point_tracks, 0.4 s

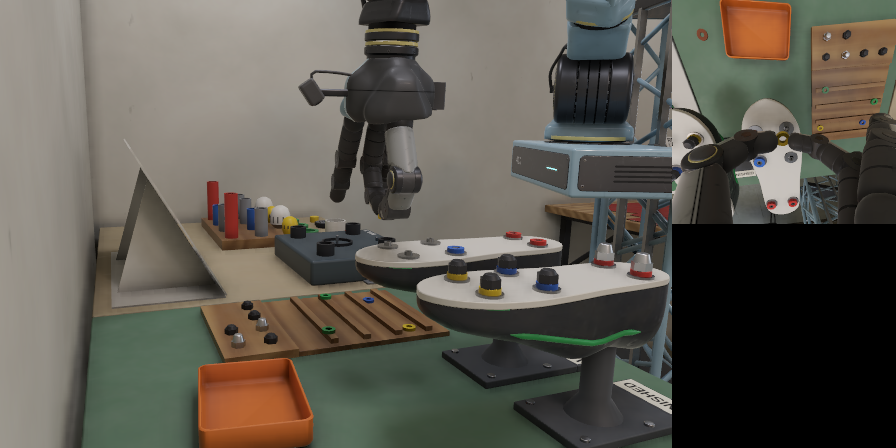R 56 -13 674, -3 97 23, -22 -23 95, 11, tips 0 -20 158, 30 114 166, 0 15 161, -30 106 170. Camera 316, 1 -98 -18
0: (387.6, 108.1, 0.647)
1: (386.9, 215.0, 0.659)
2: (379.0, 209.4, 0.689)
3: (0.000, -0.020, 0.158)
4: (0.030, 0.114, 0.166)
5: (0.000, 0.015, 0.161)
6: (-0.030, 0.106, 0.170)

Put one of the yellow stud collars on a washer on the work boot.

0: (409.8, 115.5, 0.616)
1: (407.4, 226.3, 0.634)
2: (401.4, 222.2, 0.653)
3: (0.000, -0.016, 0.156)
4: (0.030, 0.115, 0.166)
5: (0.000, 0.011, 0.158)
